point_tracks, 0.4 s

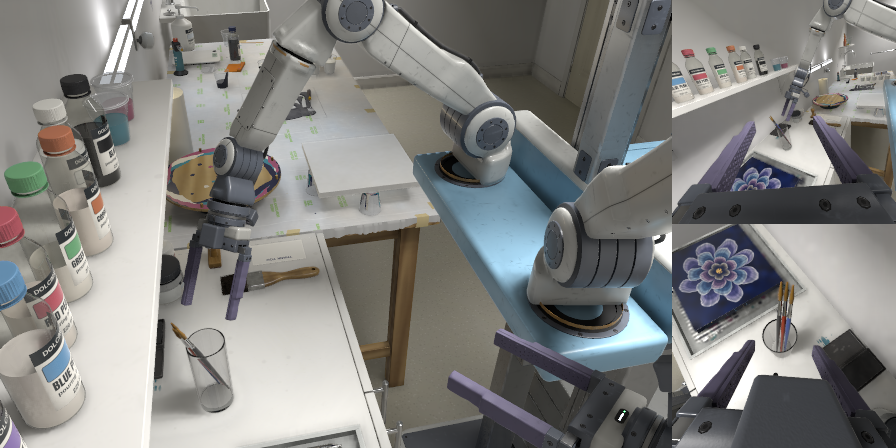R -209 134 918, -21 98 5, -89 -21 40, 80. L 150 139 559, -73 -34 59, 68 -33 66, 80. Camera 1703, 0 -81 -58
0: (222.4, 233.1, 0.912)
1: (233.1, 312.3, 0.898)
2: (184.4, 296.1, 0.938)
10: (605.9, 427.0, 0.488)
11: (507.8, 338.0, 0.592)
12: (457.4, 386.7, 0.527)

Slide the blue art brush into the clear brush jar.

0: (242.3, 197.3, 0.951)
1: (254.7, 271.7, 0.925)
2: (208.3, 261.8, 0.971)
10: (606.2, 426.6, 0.488)
11: (508.1, 337.8, 0.592)
12: (457.7, 386.5, 0.527)
